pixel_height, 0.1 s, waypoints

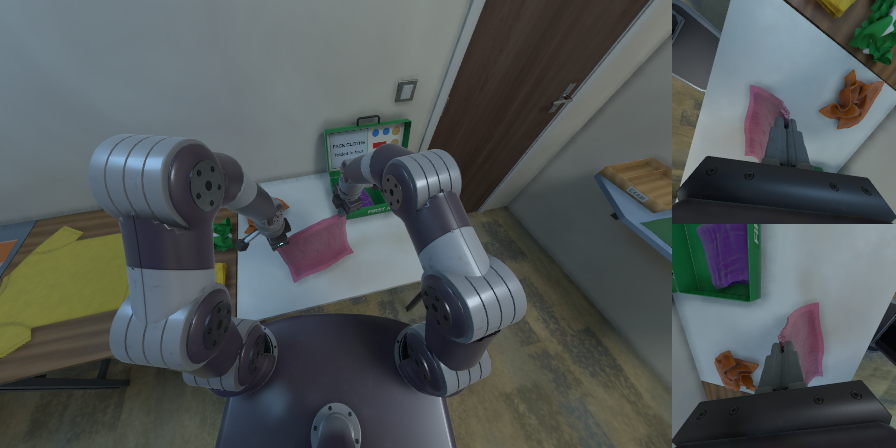R 25 611 488, -11 98 18, 49 21 -85, 4. L -183 610 363, -10 98 19, -49 -22 84, 4. Base. Head 0 54. Camera 838, 0 81 58, 100 0 0

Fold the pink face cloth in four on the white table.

R341210223496501498501 L276240224501500501501 B500500500 E495499
